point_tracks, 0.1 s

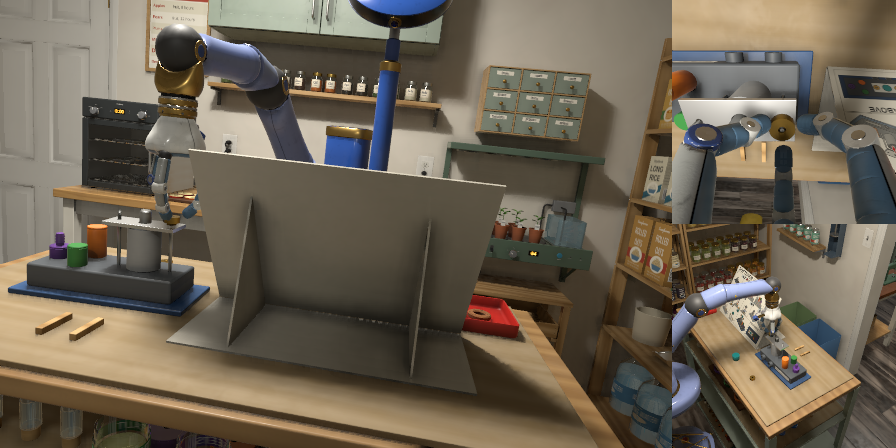R -268 -24 772, -11 98 19, 81 20 -55, 28, tips 0 -22 146, 19 11 147, -20 11 146. Base. Camera 313, 11 -98 -18
0: (175.8, 134.4, 0.749)
1: (163.3, 205.6, 0.785)
2: (181.5, 210.9, 0.758)
3: (0.000, -0.022, 0.146)
4: (0.019, 0.011, 0.147)
5: (-0.020, 0.011, 0.146)
base: (0.000, 0.000, 0.000)

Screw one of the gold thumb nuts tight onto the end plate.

0: (175.5, 134.4, 0.750)
1: (157.6, 206.3, 0.773)
2: (186.2, 210.0, 0.770)
4: (0.019, 0.012, 0.147)
5: (-0.020, 0.011, 0.147)
